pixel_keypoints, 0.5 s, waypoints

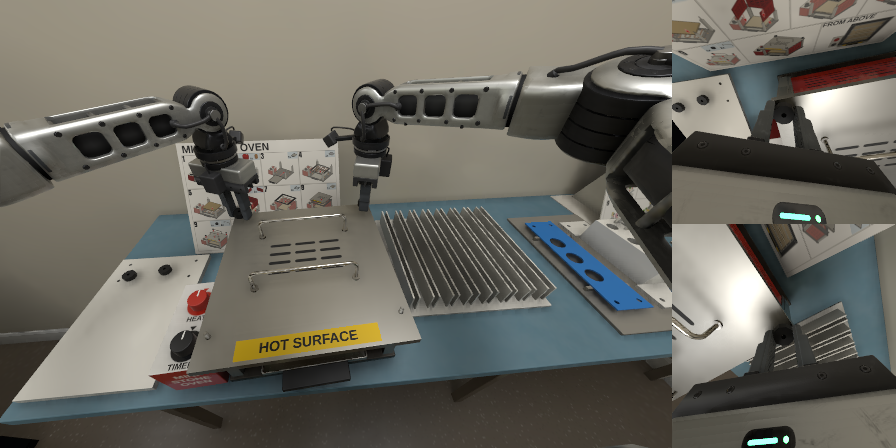R 67 -52 520, 0 74 67, 21 -66 72, 25. L -213 -27 495, 0 74 67, 96 20 -22, 27. Base. Head -8 42. Camera 1348, 0 -74 -67

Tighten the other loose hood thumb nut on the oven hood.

R532392502531477491524456508 L385405495418479511388482480 B500500500 E500499
